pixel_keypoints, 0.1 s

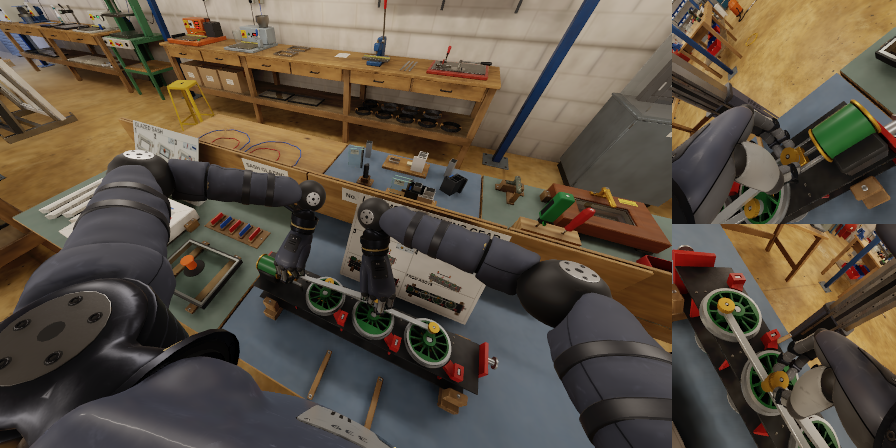R 108 186 560, 1 67 74, 9 74 -67, 14, tips 11 32 123, 24 62 125, 3 62 125, -10 40 61, -21 39 55. L -119 129 612, 1 67 75, 46 -67 59, 16, tips 19 -30 124, 23 -62 125, 5 -59 125, -9 -40 61, -21 -40 55. Base. Camera 720, 0 -67 -74

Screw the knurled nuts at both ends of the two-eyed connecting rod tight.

R550574498543605490542615508t508529487i497484494m502485493r500501497l500501498 L448530497459566487452573508t498469487i498516494m500511494r500500498l500500499 B500500500
